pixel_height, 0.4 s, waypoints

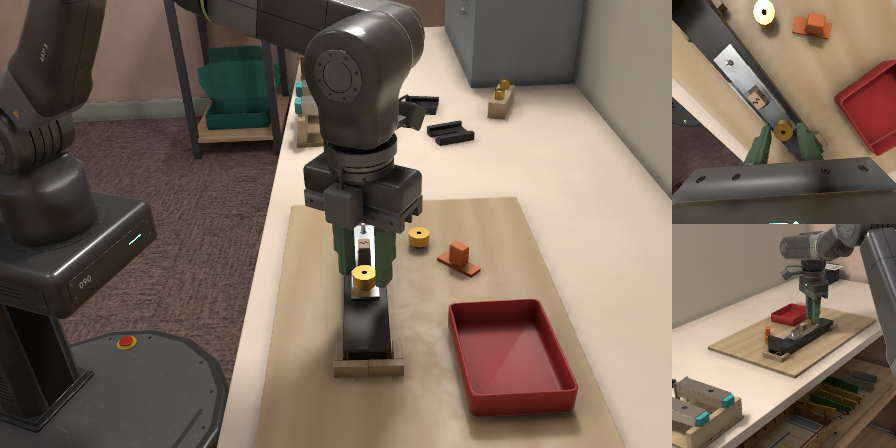R 8 406 554, 0 100 0, 84 0 -55, 35. Camera 482, -3 53 85, 100 6 0

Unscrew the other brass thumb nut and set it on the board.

R364267075500603500500
